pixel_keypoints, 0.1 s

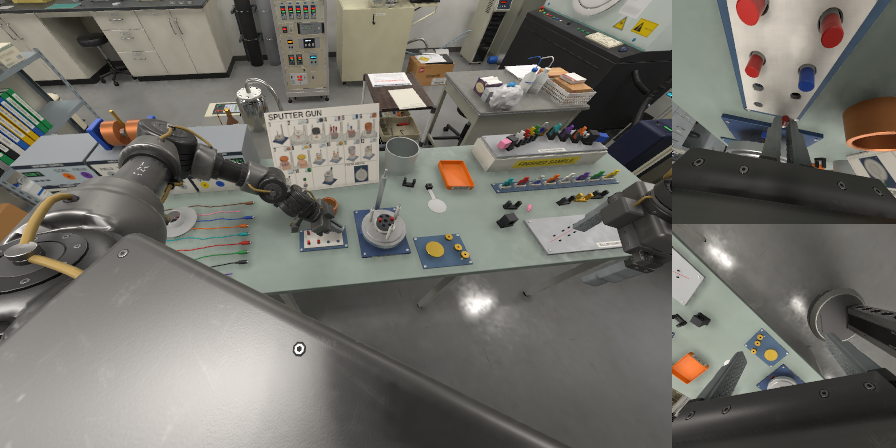R 460 48 408, 0 56 83, -41 75 -51, 110. L 8 15 790, 61 39 69, -11 -82 56, 9. Base. Camera 1545, 0 -57 -83

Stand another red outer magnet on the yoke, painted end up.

R830478499 L478474469501496469502502476 B500500500
